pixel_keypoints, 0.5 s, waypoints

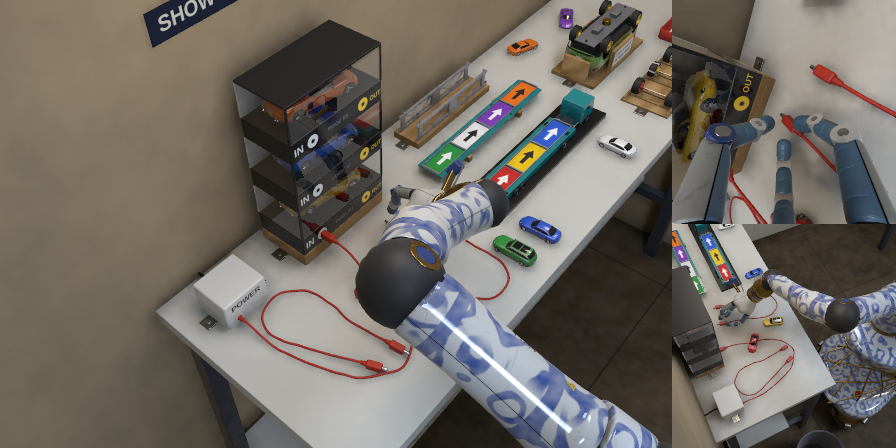R 113 -7 1249, -40 9 91, 47 88 12, 25, tips 0 -21 147, 18 11 146, -18 10 147. Base. Camera 955, -6 -68 -73

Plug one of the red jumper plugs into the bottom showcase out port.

R592491517553485516563513516t500504500i497499500m504498500 B500500500
